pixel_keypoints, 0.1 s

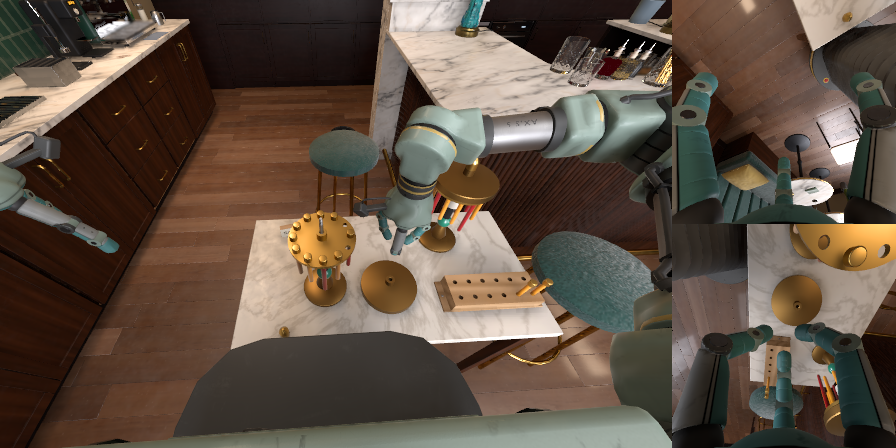R 130 36 533, -1 64 77, 32 -72 61, 29, tips 0 -23 146, 20 11 147, -20 12 147. L -416 34 362, 0 65 76, 100 -4 4, 142, tips 0 82 147, 71 -41 147, -71 -41 147. Base. Camera 760, 0 -64 -76

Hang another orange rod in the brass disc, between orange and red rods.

R605479546584549538590521539t500500500i500500500m500500500 L128439499 B500500500
